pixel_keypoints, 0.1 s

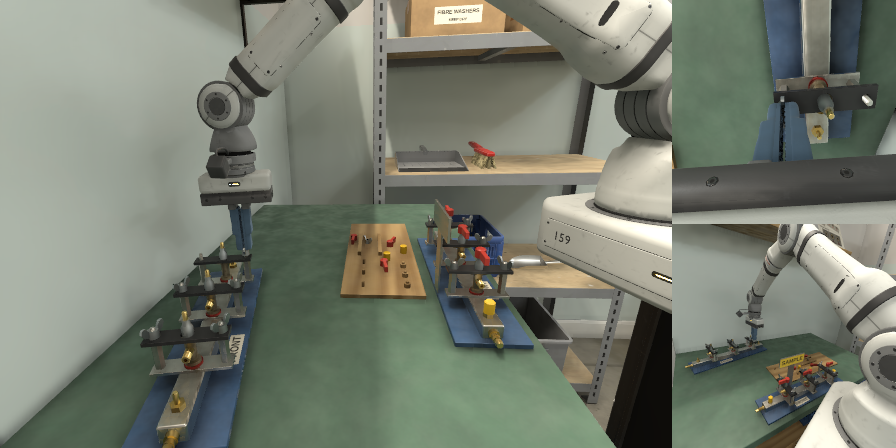R -159 31 611, 4 95 31, -99 7 -9, 2. Base. Camera 320, -3 -95 -31

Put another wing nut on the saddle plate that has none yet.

R399423500421523502394527498 B500500500
